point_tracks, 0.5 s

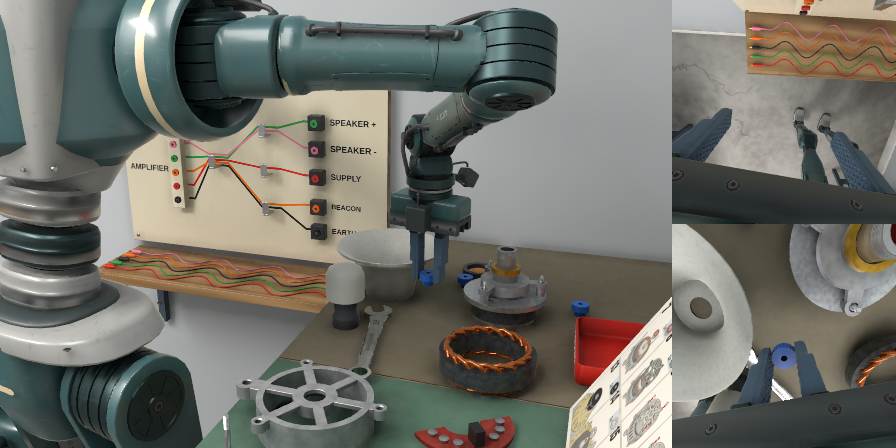R 139 73 1061, 2 95 31, 81 17 -56, 24. L -445 -214 1418, 2 95 31, 86 15 -49, 110. Base. Camera 481, -2 -95 -31
0: (429.3, 194.5, 1.024)
1: (414.8, 268.2, 1.074)
2: (440.9, 274.3, 1.049)
10: (106.9, 55.4, 1.380)
11: (137.1, 118.9, 1.386)
12: (91.5, 114.3, 1.450)
base: (0.000, 0.000, 0.000)

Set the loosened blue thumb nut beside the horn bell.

0: (428.8, 221.5, 1.036)
1: (427.5, 291.3, 1.092)
2: (426.9, 301.7, 1.055)
10: (106.9, 55.4, 1.380)
11: (137.2, 118.9, 1.386)
12: (91.6, 114.3, 1.449)
